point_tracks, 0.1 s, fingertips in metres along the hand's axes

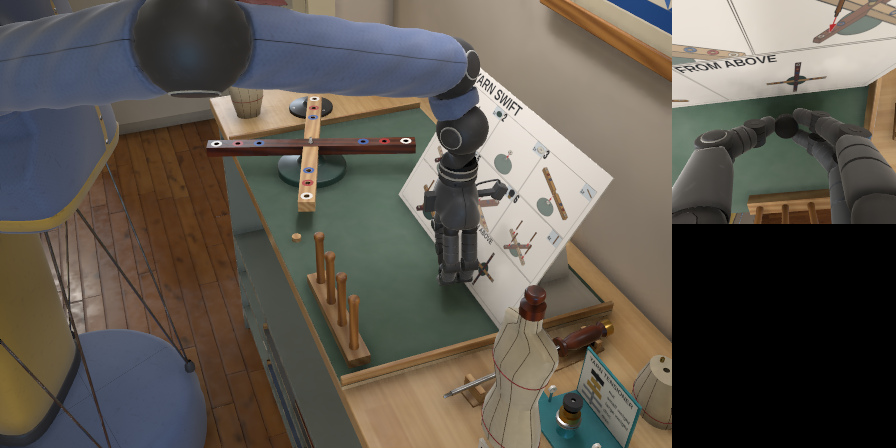R 191 71 1241, 1 81 59, 16 58 -80, 20, tips 0 -21 176, 15 20 178, -15 22 178. Camera 862, -2 -80 -60
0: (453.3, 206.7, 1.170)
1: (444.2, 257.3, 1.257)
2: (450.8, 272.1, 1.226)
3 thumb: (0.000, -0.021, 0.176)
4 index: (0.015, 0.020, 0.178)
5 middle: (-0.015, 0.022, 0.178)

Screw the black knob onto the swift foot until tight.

0: (437.4, 188.2, 1.191)
1: (429.9, 241.9, 1.272)
2: (435.3, 250.5, 1.253)
3 thumb: (0.000, -0.008, 0.171)
4 index: (0.015, 0.010, 0.174)
5 middle: (-0.015, 0.010, 0.174)
